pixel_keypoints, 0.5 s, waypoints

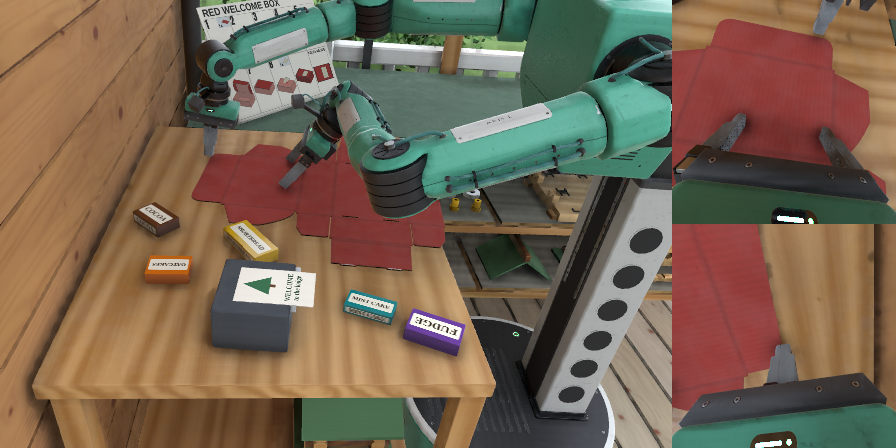R -291 -170 1257, -20 82 54, -98 -19 -7, 0. L -105 -124 1233, -66 61 44, 5 -55 83, 110. Base. Camera 605, 8 -83 -55

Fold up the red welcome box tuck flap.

R369313498372387499360384498 L486369504456403506448447502 B500500500
